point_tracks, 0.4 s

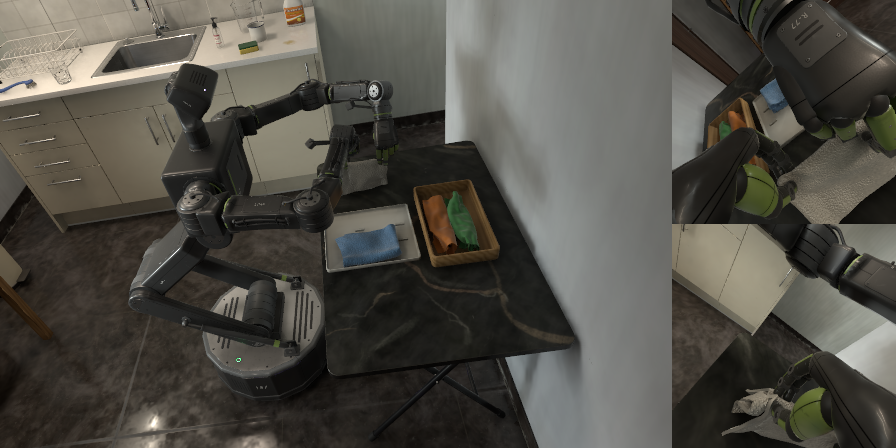R 33 -200 1584, 15 67 73, -1 -74 68, 7, tips 16 38 123, 23 59 124, 6 62 124, -10 43 56, -22 42 51. L 155 -216 1578, 13 66 74, -3 -74 67, 7, tips 17 -37 123, 23 -58 124, 6 -60 124, -10 -43 56, -22 -42 51. Base. Camera 1029, -15 -73 -66
0: (339.6, 134.8, 1.497)
1: (344.8, 166.2, 1.575)
2: (344.6, 160.8, 1.594)
3: (0.016, 0.038, 0.123)
4: (0.023, 0.059, 0.124)
5: (0.006, 0.062, 0.124)
6: (-0.010, 0.043, 0.056)
7: (-0.022, 0.042, 0.051)
10: (379.1, 129.4, 1.489)
11: (381.1, 155.8, 1.587)
12: (381.8, 161.0, 1.569)
13: (0.017, -0.037, 0.123)
14: (0.023, -0.058, 0.124)
15: (0.006, -0.060, 0.124)
16: (-0.010, -0.043, 0.056)
17: (-0.022, -0.042, 0.051)
base: (0.000, 0.000, 0.000)

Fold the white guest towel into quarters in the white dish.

0: (340.1, 144.9, 1.468)
1: (345.1, 174.7, 1.552)
2: (344.8, 170.6, 1.565)
3: (0.016, 0.046, 0.120)
4: (0.022, 0.054, 0.122)
5: (0.006, 0.056, 0.122)
7: (-0.021, 0.042, 0.051)
10: (380.1, 138.8, 1.462)
11: (382.1, 164.7, 1.560)
12: (382.8, 168.9, 1.547)
13: (0.017, -0.047, 0.119)
14: (0.023, -0.055, 0.123)
15: (0.006, -0.056, 0.123)
17: (-0.021, -0.042, 0.051)
